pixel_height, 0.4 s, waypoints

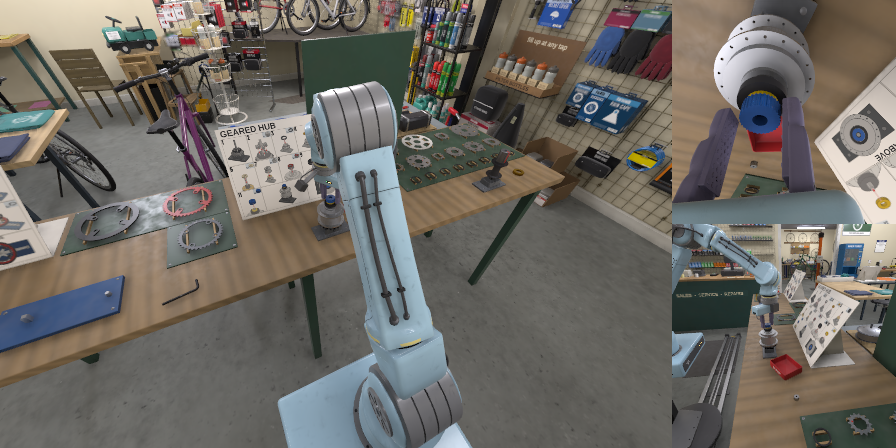R -31 497 620, -1 100 0, -87 0 48, 36. Camera 641, 0 71 71, 100 0 0

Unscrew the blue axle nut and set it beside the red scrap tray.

R329192144499605500500
